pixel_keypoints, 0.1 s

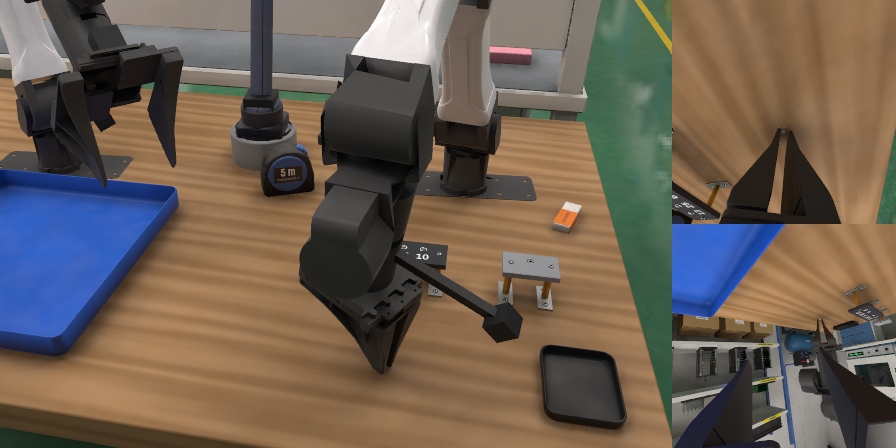R -214 -62 705, 48 86 -20, 79 -31 53, 75. L 46 131 633, -12 75 65, -65 43 -63, 10. Camera 469, 0 -84 -55

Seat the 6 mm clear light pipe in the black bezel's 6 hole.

R257277500258430500342395500 L570571499538712502554692496
